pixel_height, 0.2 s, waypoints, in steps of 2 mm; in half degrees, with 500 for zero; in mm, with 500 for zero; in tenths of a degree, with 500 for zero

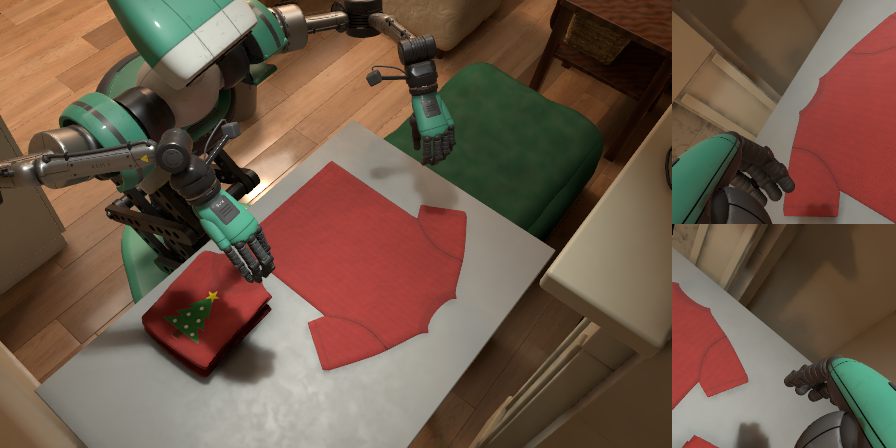R -115 907 557, 0 100 0, 80 0 -61, 96, tips 15 -12 123, 21 106 124, 4 106 125, -13 107 122, -28 104 102. L 241 1004 876, 6 100 -1, -35 3 94, 29, tips 15 -25 124, 21 -69 125, 4 -69 125, -12 -70 122, -27 -73 109. Base. Camera 1952, 4 83 56, 100 -5 0

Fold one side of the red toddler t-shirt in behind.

R242248523 L426158467501515498495t500494499i500504499m500502499r500500500l500500500 B500500500
